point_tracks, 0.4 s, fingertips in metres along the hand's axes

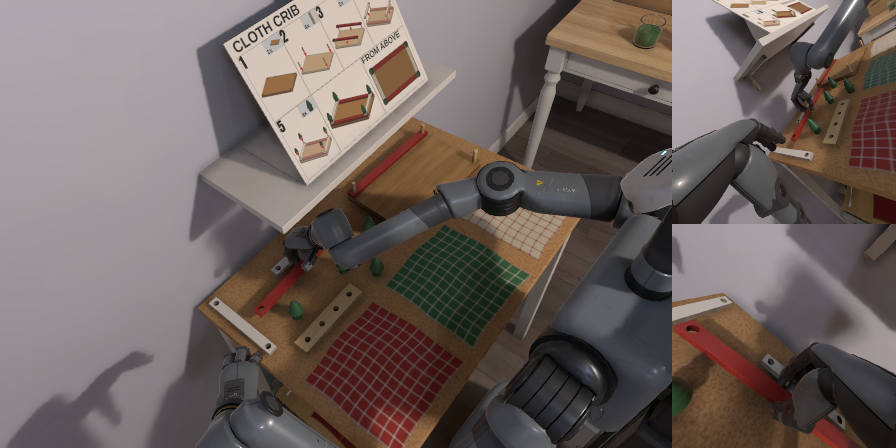R -82 98 1247, 10 64 76, -78 -42 45, 19, tips 17 31 123, 25 66 124, 6 66 124, -13 42 57. L -152 309 947, 5 41 91, 18 89 -41, 96, tips 17 13 122, 29 -106 123, 6 -107 125, -18 -107 121. Base. Camera 1058, -9 -63 -77
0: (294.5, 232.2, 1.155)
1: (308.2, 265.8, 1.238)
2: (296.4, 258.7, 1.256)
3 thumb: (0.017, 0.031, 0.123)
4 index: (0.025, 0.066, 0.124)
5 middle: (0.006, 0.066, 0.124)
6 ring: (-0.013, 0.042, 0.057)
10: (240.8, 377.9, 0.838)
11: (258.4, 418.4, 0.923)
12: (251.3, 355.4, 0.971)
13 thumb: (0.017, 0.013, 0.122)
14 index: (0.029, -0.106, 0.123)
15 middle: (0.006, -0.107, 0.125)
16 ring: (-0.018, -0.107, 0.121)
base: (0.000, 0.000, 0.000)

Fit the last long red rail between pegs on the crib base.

0: (301.1, 224.5, 1.121)
1: (307.1, 255.3, 1.215)
2: (299.6, 250.2, 1.224)
3 thumb: (0.019, 0.047, 0.117)
4 index: (0.025, 0.058, 0.122)
5 middle: (0.006, 0.057, 0.121)
6 ring: (-0.013, 0.041, 0.057)
10: (240.9, 377.8, 0.838)
11: (258.4, 418.4, 0.923)
12: (251.4, 355.4, 0.971)
